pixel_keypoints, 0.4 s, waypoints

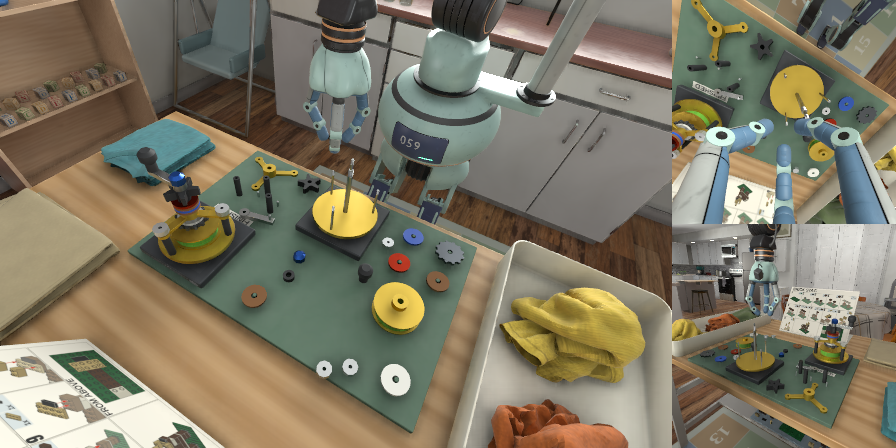R -1 -149 562, -7 66 75, 85 43 -30, 28, tips 0 -22 147, 19 11 146, -19 11 146. Base. Camera 553, 8 -66 -75

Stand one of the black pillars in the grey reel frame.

R428339669425413642441427647i500500501m500500501 B500500500
